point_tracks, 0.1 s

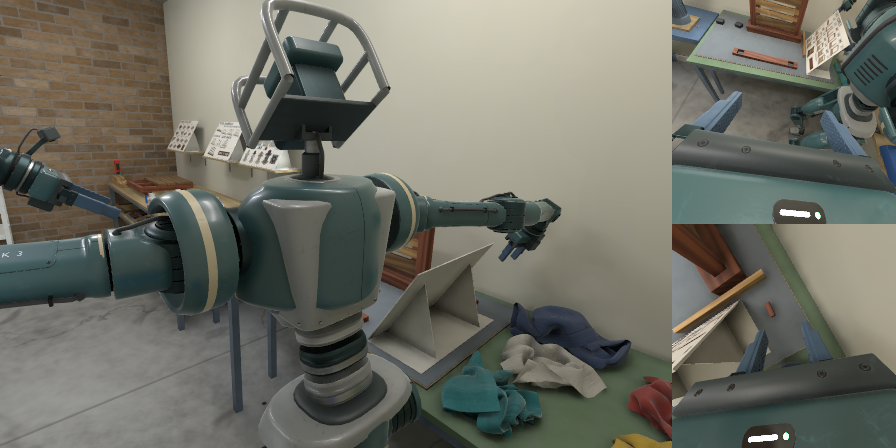R 589 111 1210, -23 72 65, 91 -7 40, 48. L -459 -36 711, 64 37 67, 64 23 -74, 110. Base. Camera 620, 3 -96 -26
0: (528.5, 230.5, 1.132)
1: (500.6, 256.5, 1.197)
2: (514.9, 254.4, 1.224)
10: (33.5, 177.7, 0.631)
11: (111.6, 211.9, 0.663)
12: (101.1, 199.3, 0.759)
base: (0.000, 0.000, 0.000)

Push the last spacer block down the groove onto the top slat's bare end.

0: (528.2, 249.4, 1.131)
1: (498.1, 270.5, 1.208)
2: (513.0, 268.4, 1.232)
10: (33.4, 177.6, 0.631)
11: (111.5, 211.8, 0.663)
12: (101.0, 199.2, 0.759)
